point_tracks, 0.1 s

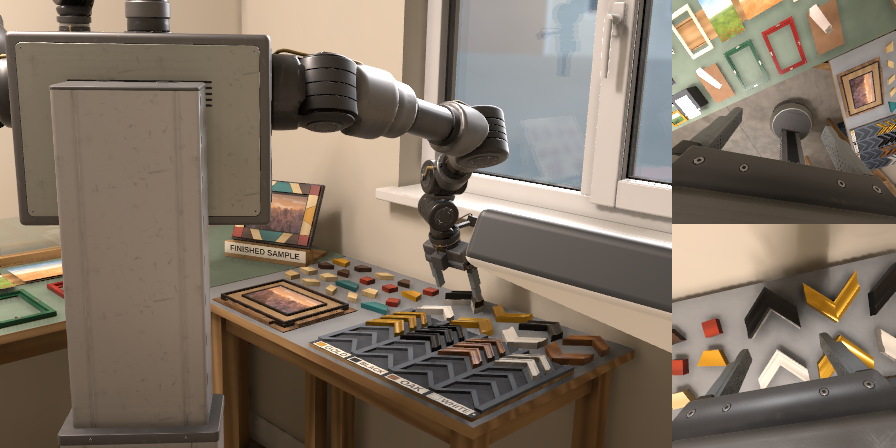R 282 143 1808, 28 83 48, 68 17 -71, 95. L -551 -288 1676, -2 97 23, 100 0 8, 110. Base. Camera 619, 2 -97 -23
0: (445.8, 242.5, 1.751)
1: (437.7, 279.4, 1.849)
2: (477.2, 290.9, 1.768)
10: (73.8, 30.8, 1.648)
11: (108.3, 88.8, 1.681)
12: (46.2, 88.2, 1.671)
base: (0.000, 0.000, 0.000)

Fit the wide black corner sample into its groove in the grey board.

0: (444.3, 243.5, 1.770)
1: (438.3, 278.0, 1.873)
2: (477.3, 289.4, 1.791)
10: (73.9, 30.6, 1.648)
11: (108.4, 88.6, 1.681)
12: (46.3, 88.0, 1.671)
base: (0.000, 0.000, -0.001)
